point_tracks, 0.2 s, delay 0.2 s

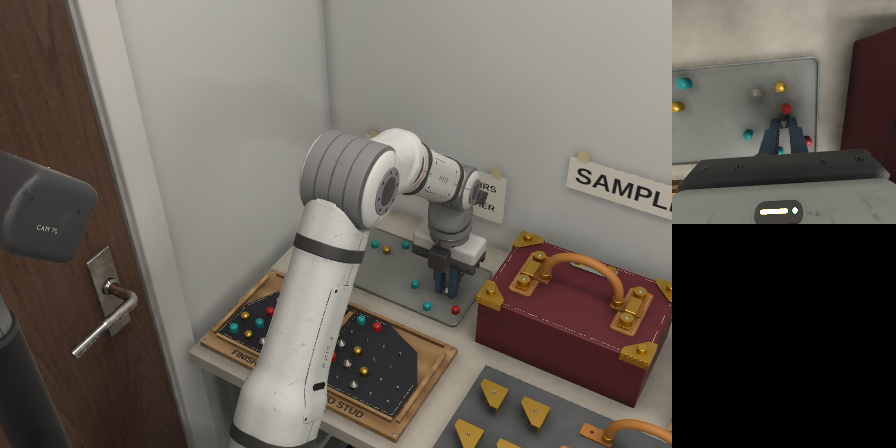R 189 109 1442, 5 76 65, 84 32 -43, 13. Camera 1849, -5 -76 -65
0: (448.6, 234.1, 1.364)
1: (437.0, 283.2, 1.449)
2: (454.5, 290.2, 1.435)

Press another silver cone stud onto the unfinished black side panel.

0: (448.6, 230.2, 1.357)
1: (440.2, 281.0, 1.440)
2: (451.1, 285.3, 1.431)
